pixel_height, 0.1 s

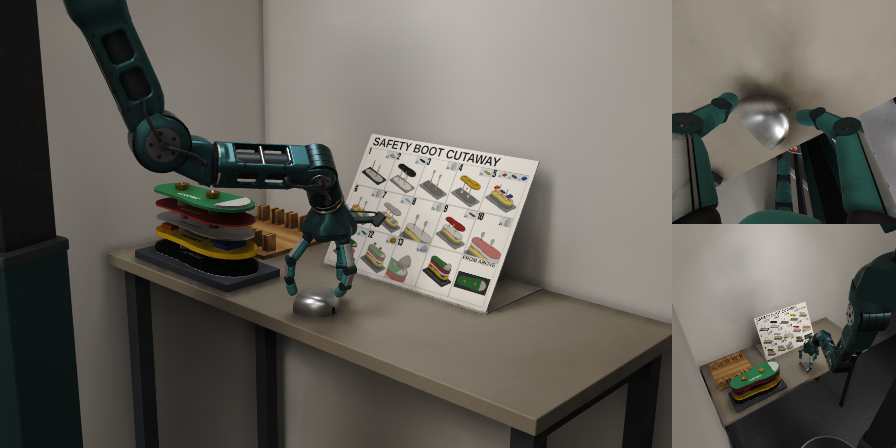R -10 546 1535, 0 100 0, -32 0 -95, 90, tips 0 -67 153, 22 13 152, -58 33 153. Base. Camera 662, 0 27 96, 100 0 0

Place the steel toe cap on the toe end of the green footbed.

R329295096500499500501t500500500i500500500m500500500
